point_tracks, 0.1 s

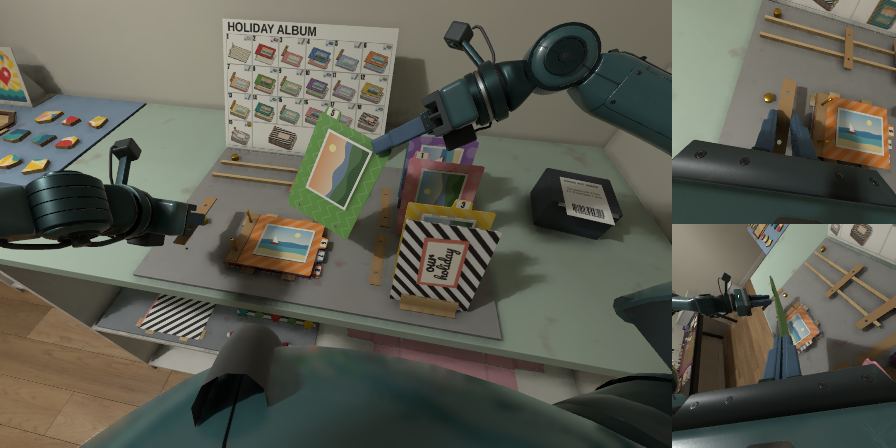R 65 -112 416, -83 30 47, 40 -27 88, 1. L -257 -11 521, 12 4 99, 98 14 -12, 20. Base. Head -14 49. Camera 470, 0 -66 -75
0: (470.1, 101.3, 0.360)
1: (379.4, 143.7, 0.407)
2: (383.2, 143.2, 0.425)
10: (136.0, 212.0, 0.401)
11: (199.9, 218.5, 0.518)
12: (179.2, 215.4, 0.523)
base: (0.000, 0.000, 0.000)
head: (-0.248, 0.849)

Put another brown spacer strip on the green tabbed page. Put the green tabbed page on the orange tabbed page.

0: (454.8, 110.6, 0.352)
1: (361.3, 143.6, 0.399)
2: (366.5, 144.8, 0.417)
10: (136.1, 211.9, 0.401)
11: (194.8, 217.6, 0.519)
12: (184.3, 216.0, 0.522)
head: (-0.246, 0.847)
